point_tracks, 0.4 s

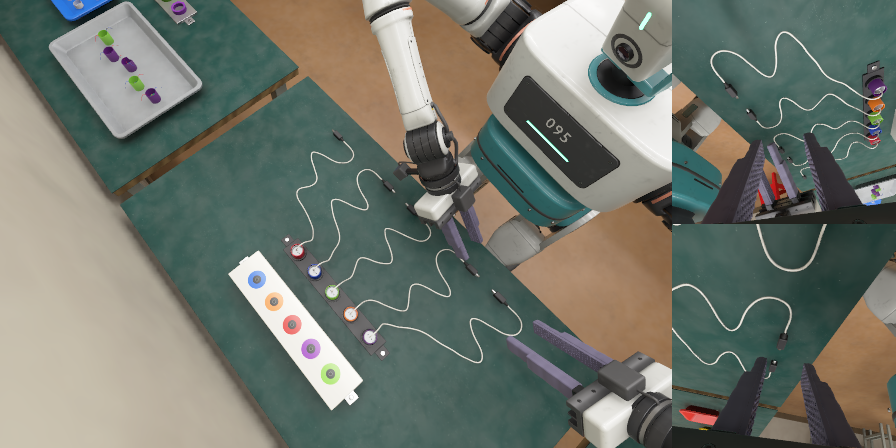R 275 44 724, 48 69 54, 69 -68 26, 39. L 311 184 566, -33 -25 91, -89 41 -21, 45. Base. Camera 1562, -1 -33 -95
0: (450.3, 202.0, 0.660)
1: (459.2, 254.1, 0.717)
2: (476.0, 234.4, 0.732)
10: (604.0, 387.3, 0.458)
11: (511.9, 346.5, 0.560)
12: (542.7, 327.5, 0.573)
base: (0.000, 0.000, 0.000)

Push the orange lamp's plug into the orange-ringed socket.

0: (453.8, 211.3, 0.675)
1: (462.0, 262.9, 0.728)
2: (480.2, 245.9, 0.739)
10: (612.8, 387.1, 0.483)
11: (521.8, 349.5, 0.580)
12: (544.1, 327.7, 0.592)
